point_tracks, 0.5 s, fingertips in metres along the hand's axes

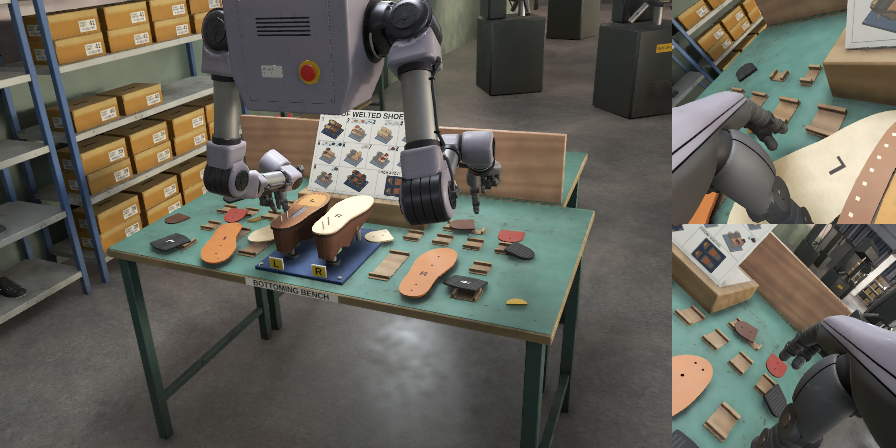R 364 -66 1630, 14 84 52, 26 -54 80, 83, tips 15 -2 125, 25 96 126, 5 96 125, -11 40 66, -27 38 59. L -175 -40 2052, 21 88 43, 44 31 -84, 91, tips 15 11 123, 25 -101 126, 5 -87 124, -11 -40 66, -27 -38 59. Base. Camera 837, -7 -91 -40
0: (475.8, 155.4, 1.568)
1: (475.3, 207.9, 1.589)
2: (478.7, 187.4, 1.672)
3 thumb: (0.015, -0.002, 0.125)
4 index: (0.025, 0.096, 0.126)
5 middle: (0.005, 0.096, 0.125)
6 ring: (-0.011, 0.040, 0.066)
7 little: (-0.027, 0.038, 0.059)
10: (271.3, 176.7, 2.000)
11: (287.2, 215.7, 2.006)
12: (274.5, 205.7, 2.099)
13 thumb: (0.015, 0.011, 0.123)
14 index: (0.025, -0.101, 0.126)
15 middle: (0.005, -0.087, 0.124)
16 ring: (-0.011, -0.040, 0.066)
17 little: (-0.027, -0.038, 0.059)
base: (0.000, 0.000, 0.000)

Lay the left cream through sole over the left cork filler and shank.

0: (475.7, 155.3, 1.568)
1: (475.3, 207.8, 1.589)
2: (478.7, 187.4, 1.672)
6 ring: (-0.012, 0.040, 0.065)
10: (271.3, 176.7, 2.000)
11: (286.0, 214.7, 2.015)
12: (275.7, 206.6, 2.090)
13 thumb: (0.015, 0.012, 0.123)
14 index: (0.026, -0.104, 0.125)
15 middle: (0.005, -0.043, 0.074)
16 ring: (-0.011, -0.039, 0.066)
17 little: (-0.027, -0.037, 0.059)
